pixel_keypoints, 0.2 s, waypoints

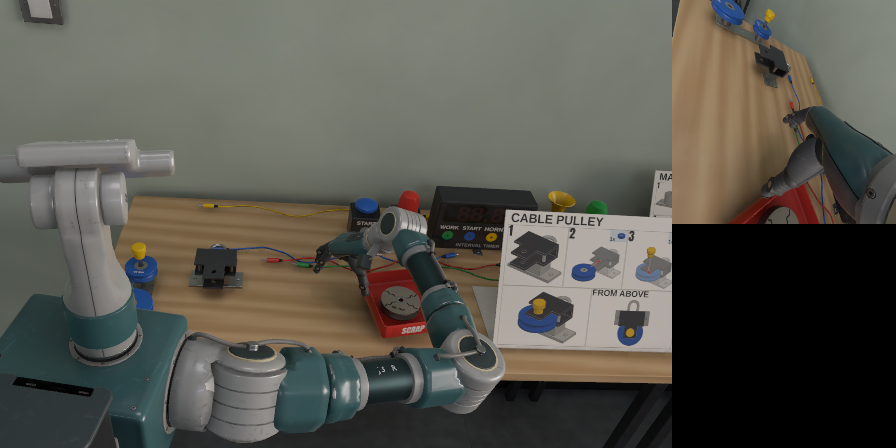R 12 117 1295, -9 75 65, -83 -42 37, 96, tips 15 -12 123, 24 105 124, 7 106 126, -10 41 64, -22 40 58. Base. Camera 1778, 10 -79 -61

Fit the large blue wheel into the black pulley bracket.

R484519492503598494457564489t500500500i500500500m500500500r500500502l500500500 B500500500
